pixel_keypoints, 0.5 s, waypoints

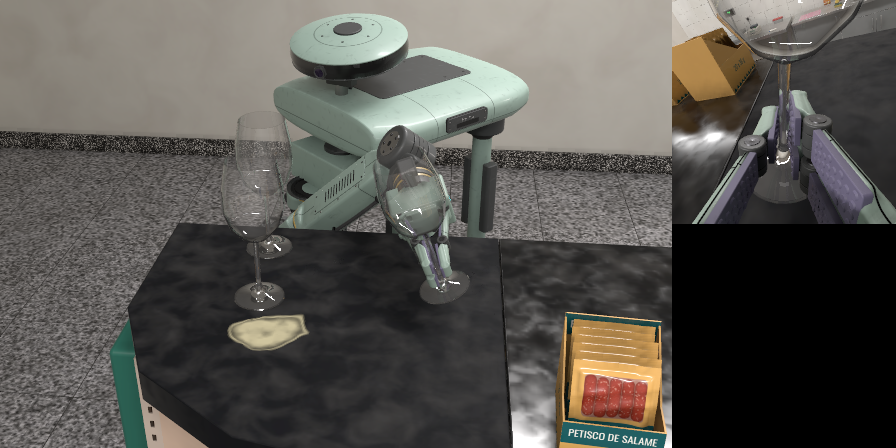R 132 55 1144, 10 66 -75, -94 31 14, 7. Camera 1955, -2 -88 -48

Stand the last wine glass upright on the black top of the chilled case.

R580482516600565517585567514
